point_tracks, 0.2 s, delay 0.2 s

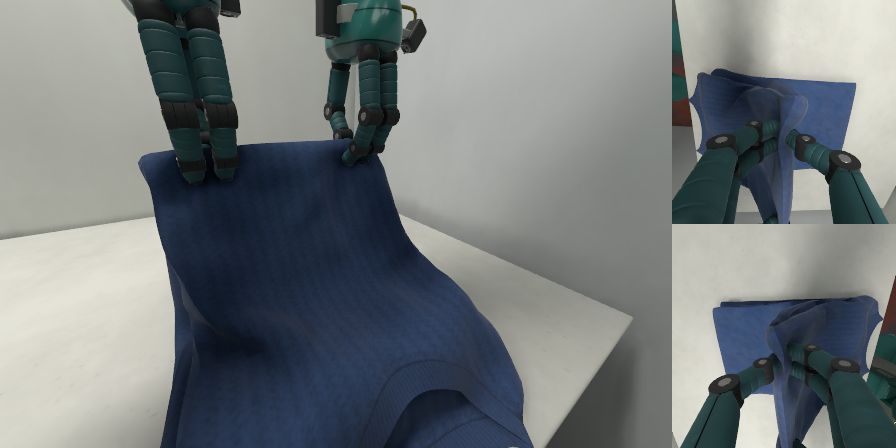R 19 -90 274, -4 88 48, 55 42 -72, 2, tips 0 -8 145, 12 10 146, -12 11 146. L -111 -54 195, -5 88 48, -55 -42 72, 2, tips 0 8 144, 12 -11 146, -12 -11 146. Base. Head -22 24. Camera 1037, 0 -91 -41
0: (360.0, 17.7, 0.217)
1: (345.4, 146.8, 0.282)
2: (356.2, 150.0, 0.266)
3: (0.000, -0.008, 0.145)
4: (0.012, 0.010, 0.146)
5: (-0.012, 0.011, 0.146)
10: (160.6, -41.1, 0.137)
11: (203.6, 157.3, 0.203)
12: (207.1, 163.1, 0.187)
13: (0.000, 0.008, 0.144)
14: (0.012, -0.011, 0.146)
15: (-0.012, -0.011, 0.146)
base: (0.000, 0.000, 0.000)
head: (-0.385, 0.419)

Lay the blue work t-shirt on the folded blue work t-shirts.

0: (342.2, 49.0, 0.246)
1: (334.3, 159.9, 0.309)
2: (342.8, 162.9, 0.294)
3: (0.000, 0.020, 0.128)
4: (0.012, -0.011, 0.136)
5: (-0.012, -0.012, 0.135)
10: (170.0, 16.6, 0.168)
11: (205.5, 174.2, 0.230)
12: (208.3, 179.4, 0.215)
13: (0.000, -0.018, 0.128)
14: (0.012, 0.009, 0.136)
15: (-0.012, 0.011, 0.135)
head: (-0.384, 0.419)
